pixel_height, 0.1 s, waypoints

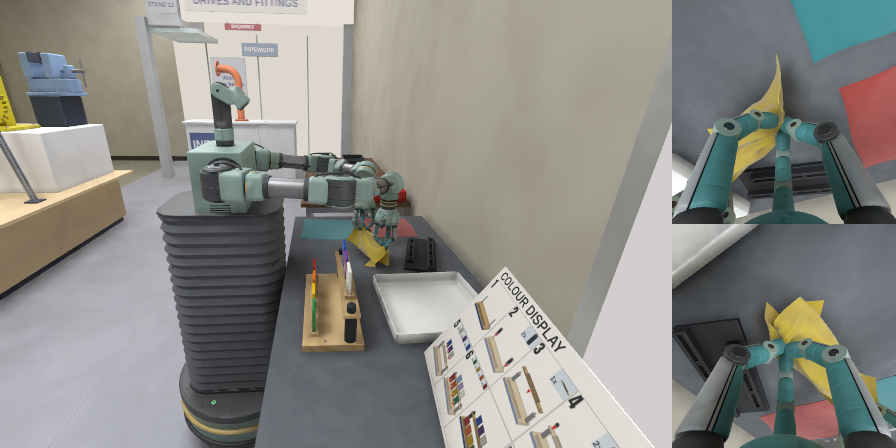R 197 529 1130, 0 100 0, -62 0 79, 0, tips 0 -6 145, 5 6 140, -7 7 145. L 125 526 1299, 0 100 0, -10 0 100, 4, tips 0 2 144, 12 -9 144, -11 -8 143. Base. Camera 617, 1 37 93, 100 -1 0

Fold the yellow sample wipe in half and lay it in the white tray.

R384243089500500500502t500516491i491492493m520486485 L362226091500502500496t500487492i483512489m516511489 B500500500
